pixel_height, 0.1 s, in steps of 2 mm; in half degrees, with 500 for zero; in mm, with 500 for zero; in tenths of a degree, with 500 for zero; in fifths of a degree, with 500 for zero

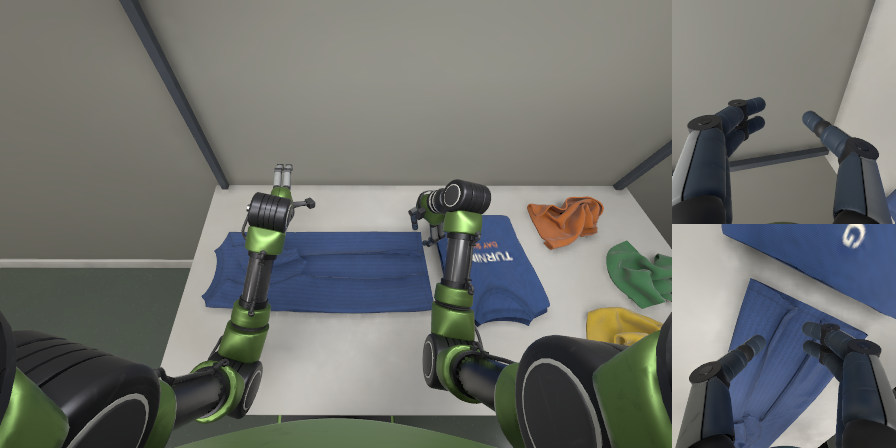R 256 703 418, 4 100 -6, 50 -7 -86, 41, tips 0 -30 145, 12 28 146, -12 28 146. L -138 578 519, -2 24 97, -4 97 -24, 41, tips 0 29 145, 12 -28 147, -12 -29 146. Base. Head 0 57. Camera 1622, 0 84 54, 100 0 0

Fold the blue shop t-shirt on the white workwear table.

R420232459500497501501t500500500i500500500m500500500 L294178523500517516500t500500500i500499500m500500500 B500500500
